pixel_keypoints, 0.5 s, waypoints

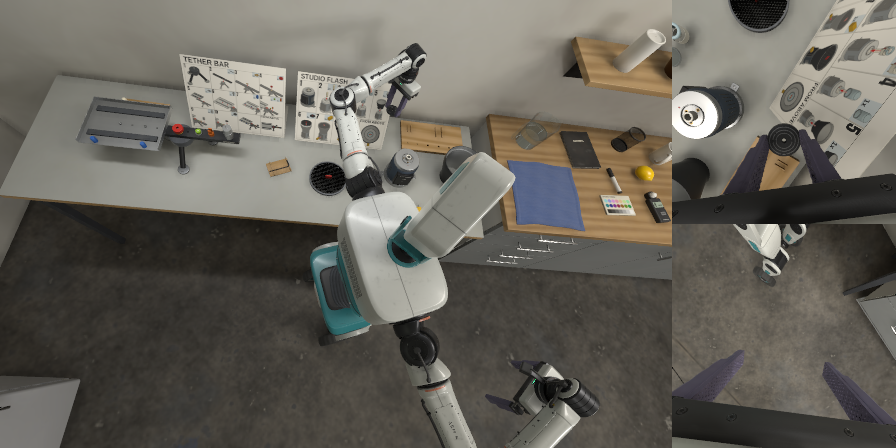R 516 484 924, -12 35 93, 74 -59 32, 128. L 242 -489 1279, -12 35 93, -62 -76 21, 49. Base. Camera 1218, 12 -35 -93

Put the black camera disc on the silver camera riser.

R694742500652761500679706500 L565295499551320498560333500 B349484619
